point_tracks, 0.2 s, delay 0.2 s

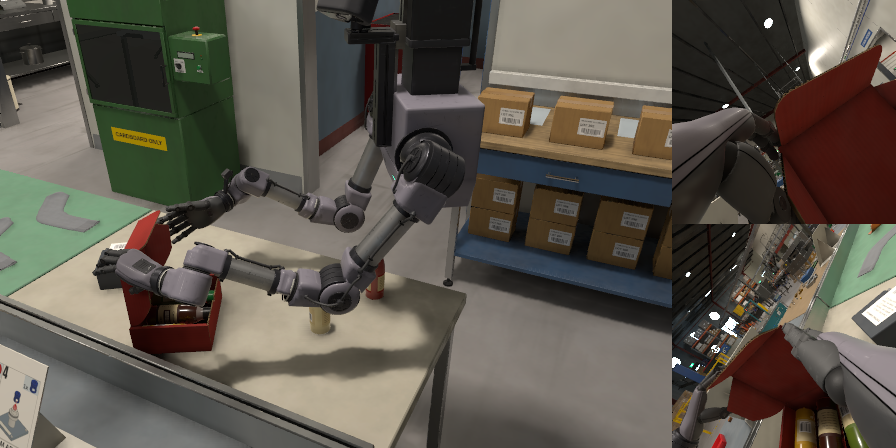R -387 11 1475, -2 57 -82, -98 14 12, 30, tips 55 104 74, 30 143 97, 5 154 102, -20 144 98, -44 122 85. L -494 122 1288, -69 40 60, 58 80 13, 65, tips 18 -8 125, 24 -87 125, 5 -88 125, -14 -87 122, -36 -87 109. Base. Camera 966, -1 -87 -49
0: (198.9, 202.4, 1.573)
1: (197.7, 225.8, 1.472)
2: (179.9, 228.4, 1.478)
3: (0.055, 0.104, 0.074)
4: (0.030, 0.143, 0.097)
5: (0.005, 0.154, 0.102)
6: (-0.020, 0.144, 0.098)
7: (-0.044, 0.122, 0.085)
10: (146.4, 256.9, 1.216)
11: (132.6, 290.3, 1.293)
12: (109.4, 261.3, 1.282)
13: (0.018, -0.008, 0.125)
14: (0.024, -0.087, 0.125)
15: (0.005, -0.088, 0.125)
16: (-0.014, -0.087, 0.122)
17: (-0.036, -0.087, 0.109)
base: (0.000, 0.000, 0.000)

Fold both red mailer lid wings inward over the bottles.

0: (193.6, 199.1, 1.565)
1: (202.2, 225.5, 1.478)
2: (184.4, 229.5, 1.476)
3: (0.055, 0.104, 0.075)
4: (0.030, 0.143, 0.098)
5: (0.005, 0.154, 0.101)
6: (-0.019, 0.141, 0.102)
7: (-0.045, 0.122, 0.085)
10: (142.5, 248.1, 1.226)
11: (137.9, 283.4, 1.310)
12: (117.7, 254.5, 1.314)
13: (0.018, -0.009, 0.125)
14: (0.024, -0.088, 0.125)
17: (-0.037, -0.088, 0.109)
